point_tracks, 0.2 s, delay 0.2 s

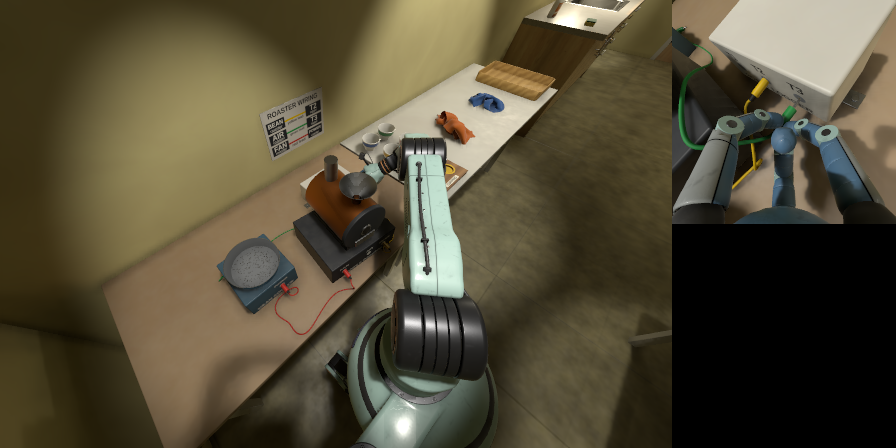R 65 -156 994, -78 42 46, 43 -17 89, 11, tips 0 -10 141, -3 9 142, 18 -10 95. Base. Camera 772, 0 -58 -82
0: (374.3, 171.9, 0.940)
1: (348.8, 186.7, 0.981)
2: (351.5, 186.4, 1.008)
3: (0.000, -0.010, 0.141)
4: (-0.003, 0.009, 0.142)
5: (0.018, -0.010, 0.095)
base: (0.000, 0.000, 0.000)

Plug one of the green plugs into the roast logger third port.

0: (373.6, 171.6, 0.942)
1: (348.7, 186.3, 0.987)
2: (350.4, 186.1, 1.005)
3: (0.000, 0.002, 0.134)
4: (-0.005, -0.006, 0.137)
5: (0.018, -0.011, 0.095)
